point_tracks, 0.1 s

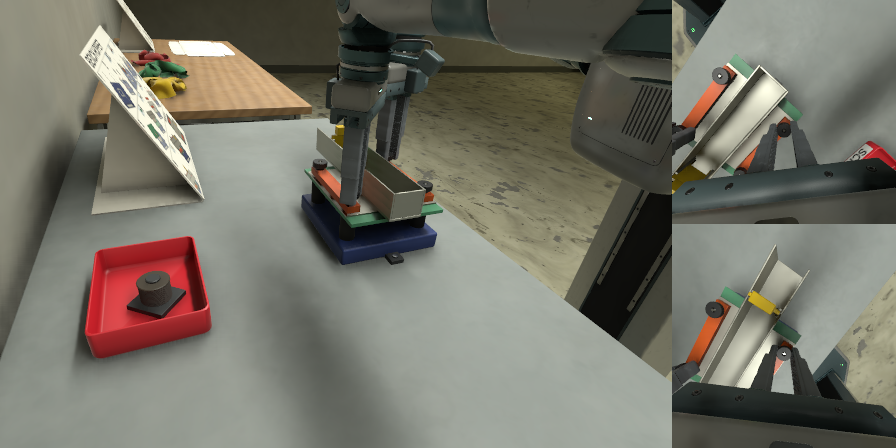R 98 -133 747, -7 86 51, 67 -34 66, 25. L 23 -50 596, -7 85 52, -28 48 -83, 24. Base. Camera 1175, 7 -86 -51
0: (395.8, 88.1, 0.686)
1: (379.2, 155.7, 0.732)
2: (392.8, 150.5, 0.762)
10: (358.5, 111.4, 0.534)
11: (346.7, 196.5, 0.578)
12: (353.9, 184.5, 0.615)
base: (0.000, 0.000, 0.000)

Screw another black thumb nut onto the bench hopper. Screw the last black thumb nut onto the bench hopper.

0: (395.6, 88.6, 0.686)
1: (378.1, 154.1, 0.741)
2: (393.9, 152.9, 0.753)
10: (358.1, 112.0, 0.535)
11: (342.8, 194.0, 0.586)
12: (357.4, 187.6, 0.608)
